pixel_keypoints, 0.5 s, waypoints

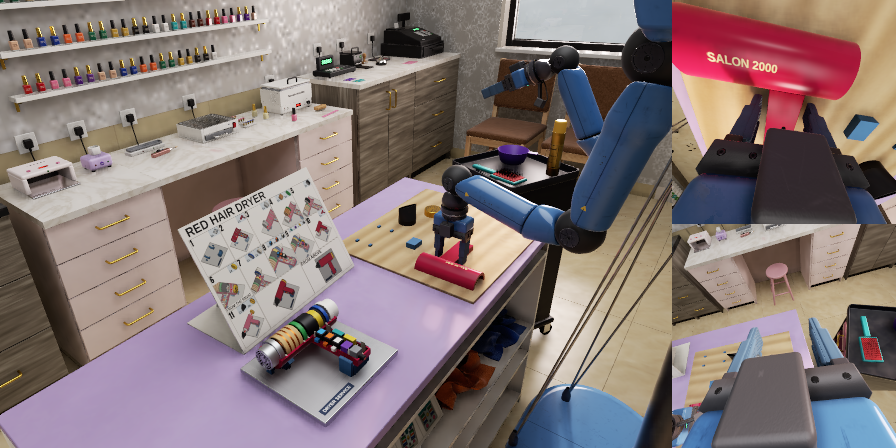R 479 -406 1500, -61 16 78, 70 -35 62, 68. L 312 87 1340, 4 89 46, -76 -27 59, 60. Base. Camera 730, -4 -89 -46

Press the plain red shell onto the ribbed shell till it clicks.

R691277500 L616487500604541494621550506 B500500500
